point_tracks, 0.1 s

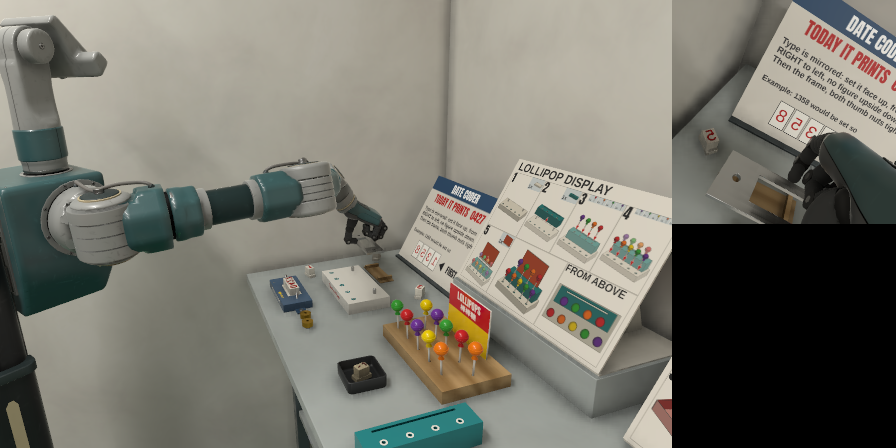R 78 52 1381, 1 90 44, 97 -12 23, 26, tips 16 19 107, 16 75 108, 6 45 62, -10 43 56, -22 42 51. Base. Camera 1377, -4 -95 -31
0: (364.9, 201.5, 1.328)
1: (355.9, 243.7, 1.376)
2: (372.1, 241.5, 1.386)
3: (0.016, 0.019, 0.107)
4: (0.016, 0.075, 0.108)
5: (0.006, 0.045, 0.062)
6: (-0.010, 0.043, 0.056)
7: (-0.022, 0.042, 0.051)
base: (0.000, 0.000, 0.000)

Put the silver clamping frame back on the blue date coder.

0: (347.4, 204.0, 1.306)
1: (341.7, 246.7, 1.354)
2: (352.6, 245.2, 1.362)
3: (0.017, 0.029, 0.104)
4: (0.018, 0.065, 0.105)
6: (-0.011, 0.043, 0.055)
7: (-0.021, 0.041, 0.051)
